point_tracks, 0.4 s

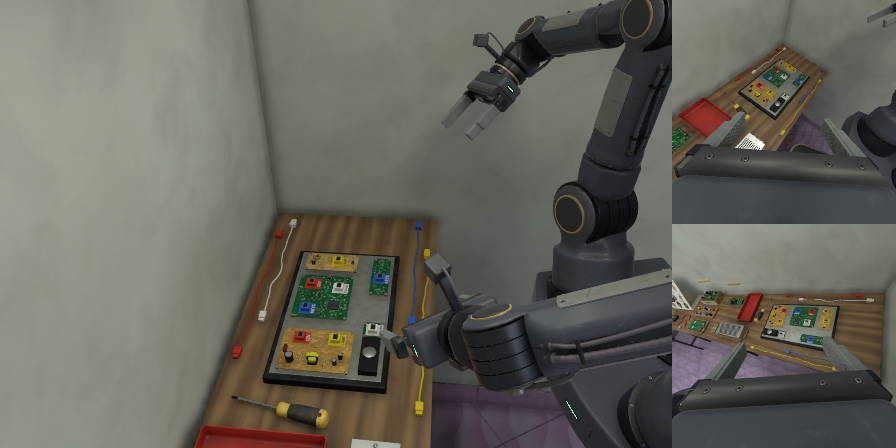R 246 -193 1212, -66 74 11, -21 -33 92, 110. L 124 131 827, -19 4 98, 91 -37 19, 110. Base. Camera 1778, -5 -79 -61
0: (500.5, 79.2, 1.199)
1: (472.6, 131.9, 1.152)
2: (446.3, 119.9, 1.272)
10: (461.2, 331.8, 0.709)
11: (467.9, 300.5, 0.839)
12: (383.4, 338.9, 0.814)
base: (0.000, 0.000, 0.000)

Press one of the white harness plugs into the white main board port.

0: (499.7, 79.2, 1.200)
1: (471.8, 131.9, 1.154)
2: (445.5, 119.9, 1.273)
10: (459.9, 331.0, 0.710)
11: (466.8, 299.9, 0.840)
12: (382.3, 338.2, 0.816)
base: (0.050, -0.054, 0.000)
